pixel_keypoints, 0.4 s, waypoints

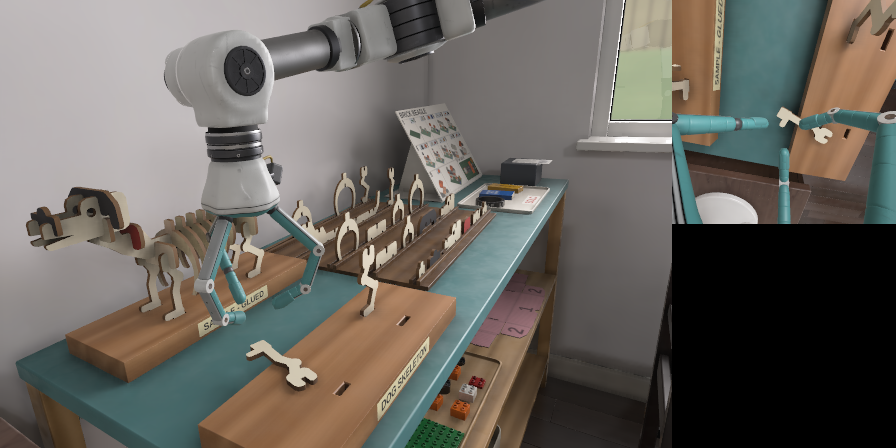R -99 122 547, 5 96 29, 65 19 -74, 46, tips 0 -30 171, 25 15 170, -25 14 170. Base. Camera 342, -5 -96 -29

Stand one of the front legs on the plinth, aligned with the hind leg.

R411530510406652512436684506t500499500i502501501m498501501 B500500500
